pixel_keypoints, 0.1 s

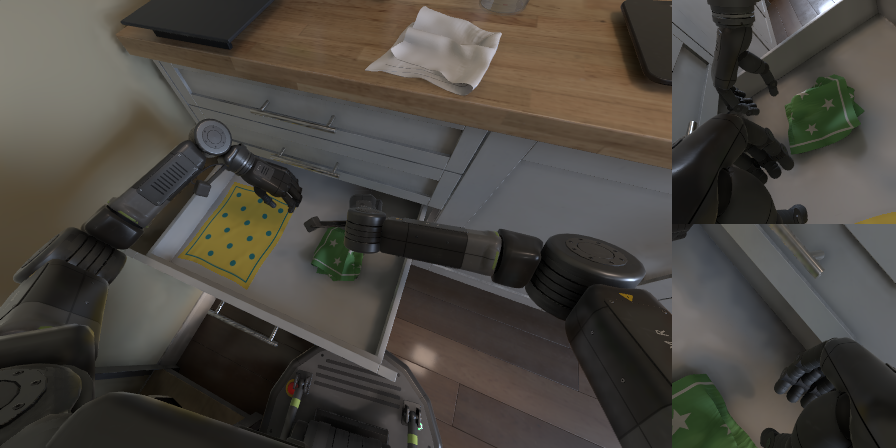R 58 -4 667, 8 42 91, 7 -91 41, 34, tips 15 22 124, 21 71 125, 4 71 125, -13 72 122, -28 74 109. L -140 -47 648, 7 47 88, -97 -18 17, 34, tips 15 -22 124, 21 -71 126, 4 -71 125, -13 -72 122, -28 -74 109. Base. Head 14 46. Camera 1154, -7 -46 -88

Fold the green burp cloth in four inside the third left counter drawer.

R524463496524514492522484499t500500500m500500500r500500500l500500500 L431427500t500500500i500500500m500500500r500500500l500500500 B500500500
